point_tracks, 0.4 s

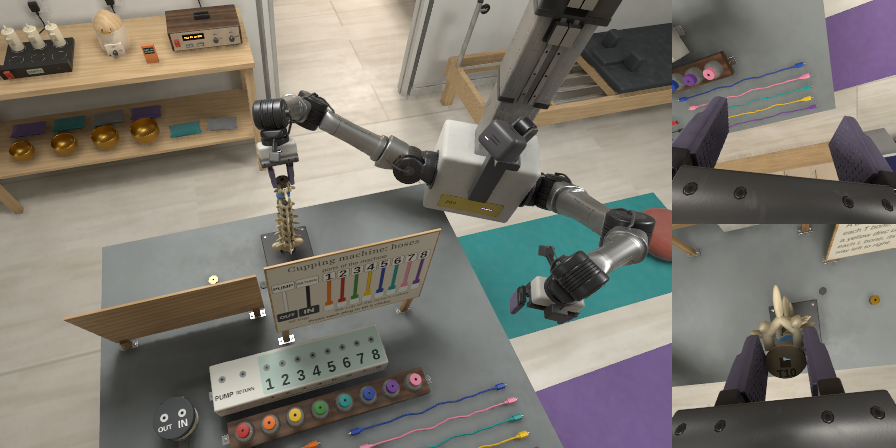R -141 -116 1093, 10 88 47, -96 22 -20, 35. L 454 193 936, -5 54 84, 98 20 -7, 94. Base. Camera 1258, 5 -54 -84
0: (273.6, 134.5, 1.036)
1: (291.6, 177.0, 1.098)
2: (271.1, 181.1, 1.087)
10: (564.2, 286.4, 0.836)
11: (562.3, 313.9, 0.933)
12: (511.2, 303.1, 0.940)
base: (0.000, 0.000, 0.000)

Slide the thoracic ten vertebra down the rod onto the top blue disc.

0: (273.6, 136.9, 1.043)
1: (289.6, 179.4, 1.104)
2: (273.3, 182.7, 1.095)
